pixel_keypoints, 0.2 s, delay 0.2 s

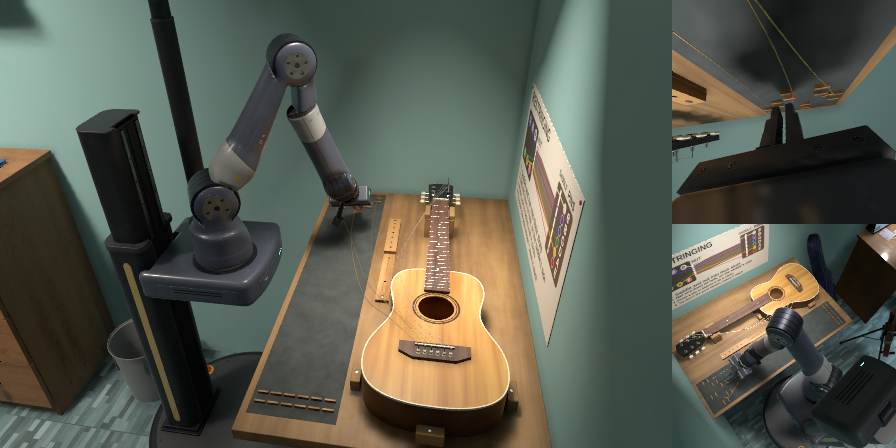R 64 -58 1515, 25 21 94, -97 4 25, 7. Base. Camera 816, -4 -84 -54

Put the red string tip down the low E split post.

R501458502519476499508474502 B500500500
